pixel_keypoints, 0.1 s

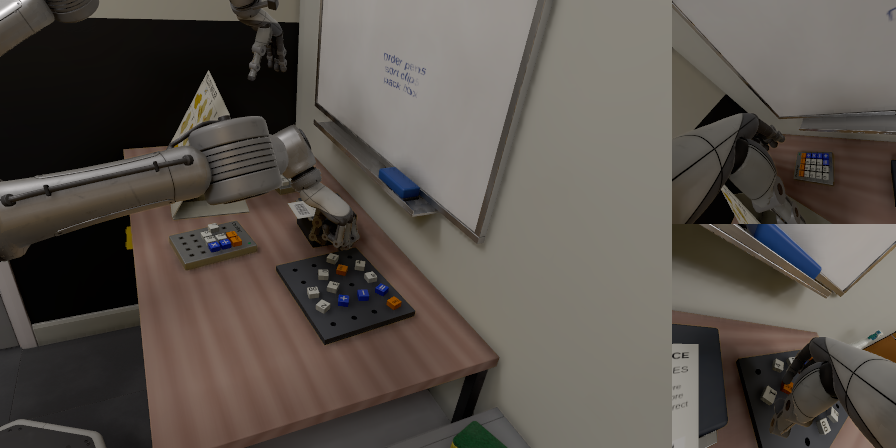R -10 49 1015, -11 88 47, 91 27 -30, 13, tips 16 30 122, 18 71 124, 7 47 80, -11 44 71. L -160 -363 1101, -8 85 51, -38 45 -81, 104, tips 9 10 133, 25 -112 135, 6 -113 135, -11 -113 131. Base. Camera 1379, 8 -86 -51

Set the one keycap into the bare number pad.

R501459501491531500501536502t500501500i500501500m500500500r500500500 L432188500418277500444263500 B500500500
